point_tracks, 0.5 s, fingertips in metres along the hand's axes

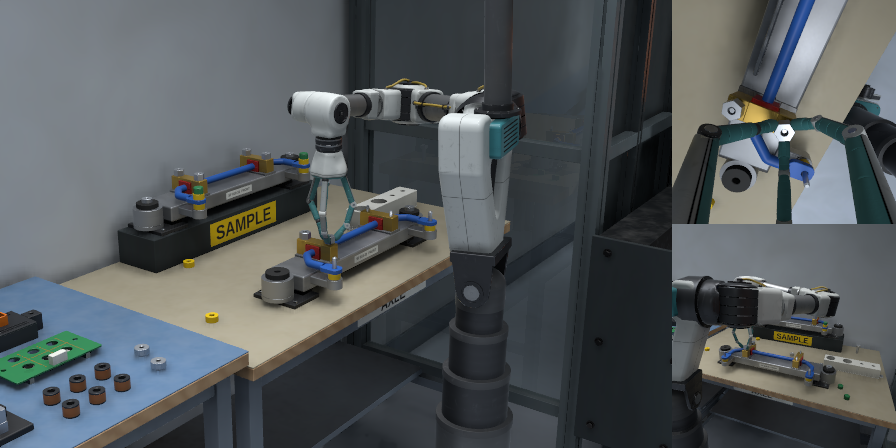R -16 28 2139, 0 95 32, 73 22 -65, 18, tips 0 -15 199, 14 8 200, -13 8 199. Base. Camera 1648, 0 -95 -32
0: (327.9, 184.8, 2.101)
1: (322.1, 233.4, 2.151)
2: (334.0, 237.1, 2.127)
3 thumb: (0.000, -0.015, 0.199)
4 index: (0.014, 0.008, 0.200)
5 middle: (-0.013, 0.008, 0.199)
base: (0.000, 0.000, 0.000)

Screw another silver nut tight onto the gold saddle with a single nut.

0: (327.6, 184.6, 2.100)
1: (329.5, 233.5, 2.148)
2: (326.1, 236.6, 2.128)
3 thumb: (0.000, 0.005, 0.192)
4 index: (-0.014, -0.007, 0.187)
5 middle: (0.010, -0.008, 0.187)
